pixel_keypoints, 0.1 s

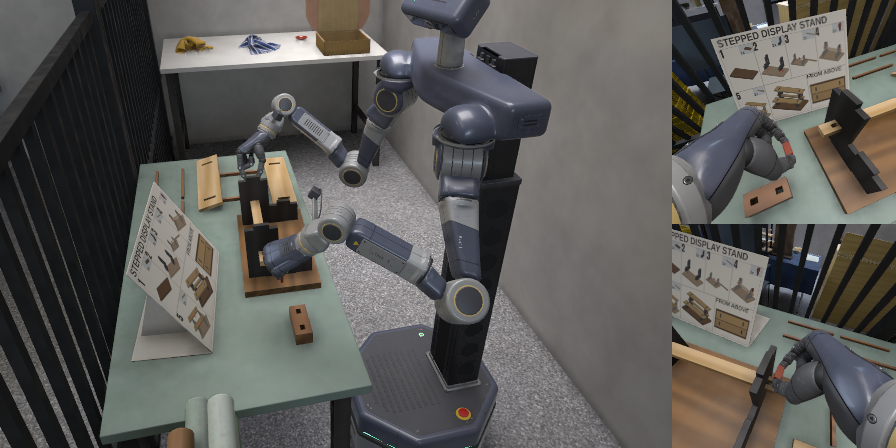R -251 -139 1586, 7 99 11, -98 9 -17, 8, tips 15 31 124, 16 62 125, 7 45 62, -10 43 56, -22 42 51. L -130 99 1255, -9 49 87, 98 -11 16, 8, tips 15 -31 124, 15 -62 125, 7 -45 63, -10 -42 56, -22 -42 51. Base. Camera 916, 0 -84 -55

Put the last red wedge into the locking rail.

R412368500419429500413430501t502520493i503480492m500500500r500500500l500500500 L434500521439536519430537520t502479493i504520492m500500500r499499500l501501500 B500500500
